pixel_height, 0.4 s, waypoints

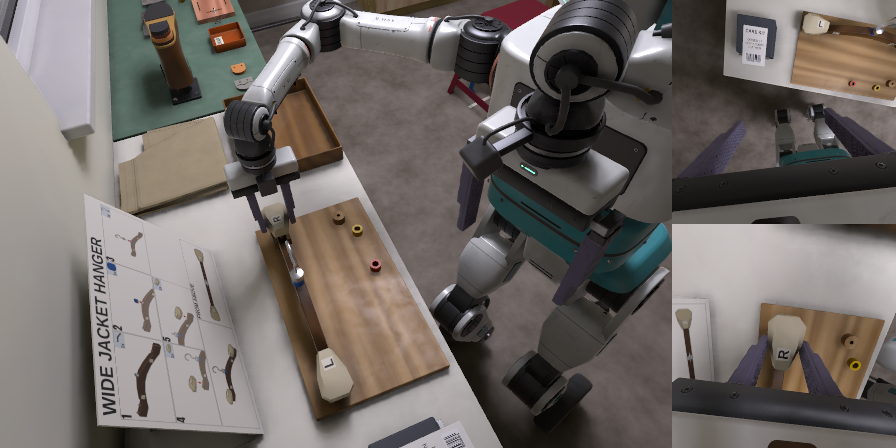R -191 734 621, 0 100 0, 94 0 33, 51. L 164 460 319, 0 100 0, -61 0 79, 128. Base. Camera 820, -7 77 63, 100 9 0

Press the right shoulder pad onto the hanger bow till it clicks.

R276222078500500501490 L512252359 B500500500
